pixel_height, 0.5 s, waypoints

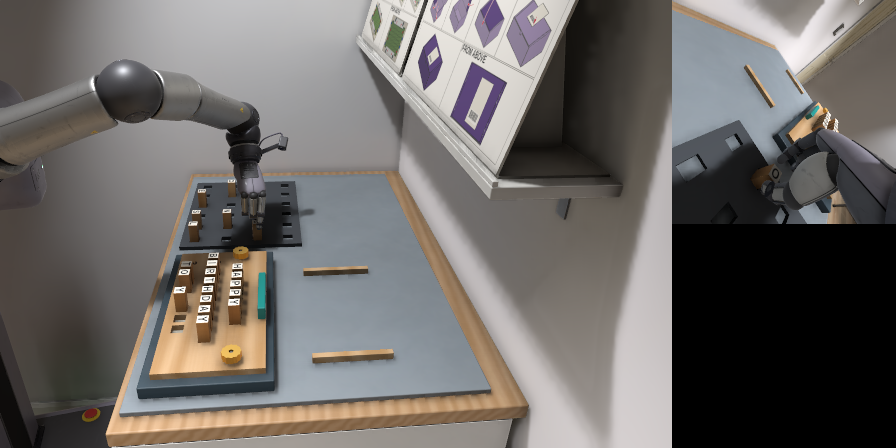R -143 492 943, -1 100 0, 26 0 -97, 16, tips 12 20 104, 13 59 105, 6 37 62, -8 34 55. Base. Camera 552, 1 47 88, 100 -3 0

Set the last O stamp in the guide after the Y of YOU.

R257223050500500500501t500500500i500500500m500500500r500500500 B500500500
